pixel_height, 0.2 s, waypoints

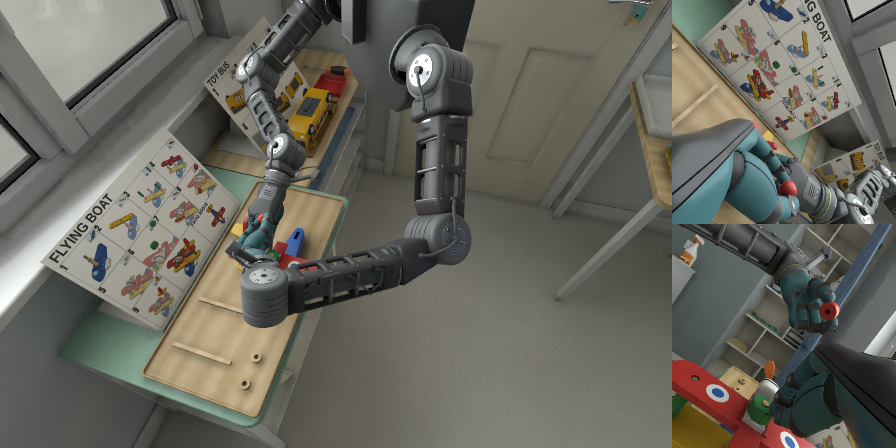R -183 726 481, -17 86 -49, -27 -52 -81, 0, tips 15 45 123, 23 50 125, 6 50 124, -10 40 63. L -168 600 452, 23 9 97, 74 -66 -11, 6, tips 15 -32 124, 15 -62 125, 7 -45 63, -10 -44 56. Base. Camera 867, -2 81 59, 100 3 0

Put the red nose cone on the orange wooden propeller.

R278241127493505502501t500501499i500499499m499500500r500500497 L250238261507489486494t501490497i501510497m500500501r500500500 B500500500
